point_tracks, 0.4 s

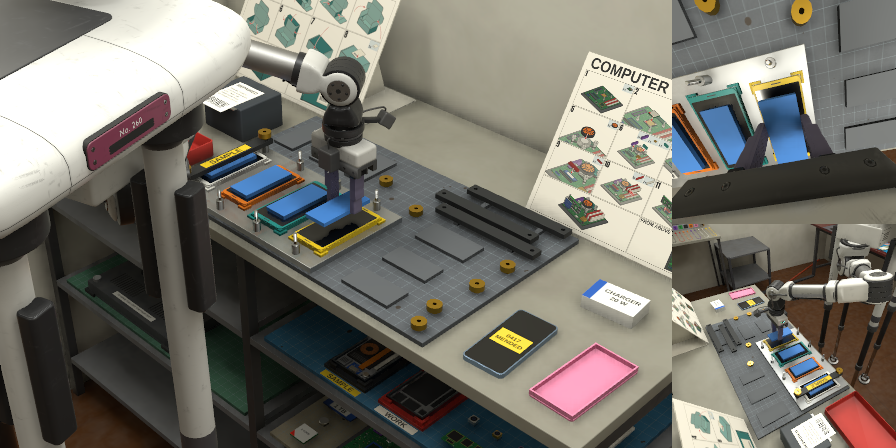R 14 -41 1916, 2 84 55, 70 38 -61, 45. Base. Camera 1929, -2 -84 -54
0: (342.5, 137.3, 1.851)
1: (330.2, 191.8, 1.936)
2: (356.9, 206.0, 1.896)
base: (0.000, 0.000, 0.000)

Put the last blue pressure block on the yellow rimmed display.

0: (341.8, 148.4, 1.860)
1: (330.3, 202.7, 1.944)
2: (355.4, 216.2, 1.907)
